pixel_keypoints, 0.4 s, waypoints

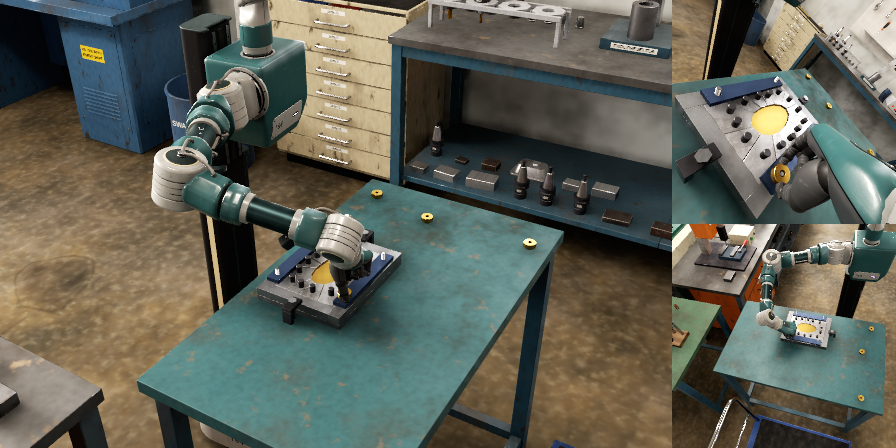R 15 134 1541, 2 84 54, 18 -53 83, 8, tips 7 30 123, 16 63 125, 6 44 64, -10 41 57, -21 41 52. Base. Camera 993, -3 -85 -53

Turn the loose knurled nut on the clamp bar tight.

R506524500505602502508594497t518537483i505467484m500501498r500502499l500501499 B500500500
